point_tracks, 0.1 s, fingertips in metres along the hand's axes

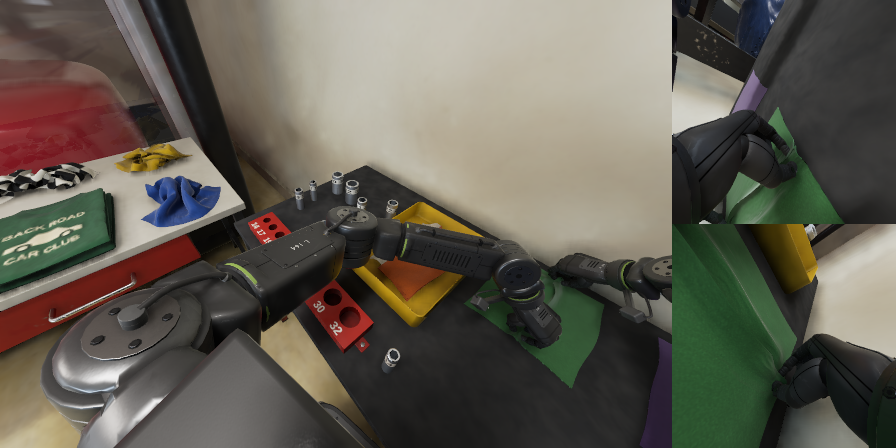R 579 146 577, 28 54 79, -58 -57 59, 1, tips 13 31 102, 13 52 103, 5 37 57, -8 34 52, -17 33 47. L 396 238 481, 21 59 78, -59 -56 58, 3, tips 12 -26 102, 14 -46 102, 6 -37 57, -8 -34 51, -17 -33 47. Base. Head 36 44. Camera 516, 0 -72 -69
0: (588.6, 260.7, 0.481)
1: (564.5, 282.4, 0.571)
2: (555.1, 276.7, 0.583)
3 thumb: (0.013, 0.031, 0.102)
4 index: (0.013, 0.052, 0.103)
5 middle: (0.005, 0.037, 0.057)
6 ring: (-0.008, 0.034, 0.052)
7 little: (-0.017, 0.033, 0.047)
10: (549.6, 319.2, 0.388)
11: (513.9, 329.1, 0.488)
12: (525.3, 338.2, 0.474)
13 thumb: (0.012, -0.026, 0.102)
14 index: (0.014, -0.046, 0.102)
15 middle: (0.006, -0.037, 0.057)
16 ring: (-0.008, -0.034, 0.051)
17 little: (-0.017, -0.033, 0.047)
base: (0.000, 0.000, 0.000)
head: (0.631, 0.762)

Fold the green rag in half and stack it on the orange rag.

0: (588.0, 262.0, 0.484)
1: (564.3, 283.7, 0.572)
2: (554.8, 277.9, 0.585)
3 thumb: (0.013, 0.028, 0.103)
4 index: (0.013, 0.049, 0.103)
5 middle: (0.005, 0.037, 0.054)
6 ring: (-0.008, 0.034, 0.050)
7 little: (-0.017, 0.033, 0.045)
10: (548.9, 319.8, 0.389)
11: (514.3, 330.4, 0.488)
12: (524.2, 338.3, 0.477)
13 thumb: (0.013, -0.029, 0.102)
14 index: (0.013, -0.048, 0.103)
15 middle: (0.006, -0.037, 0.054)
16 ring: (-0.008, -0.034, 0.049)
17 little: (-0.017, -0.033, 0.045)
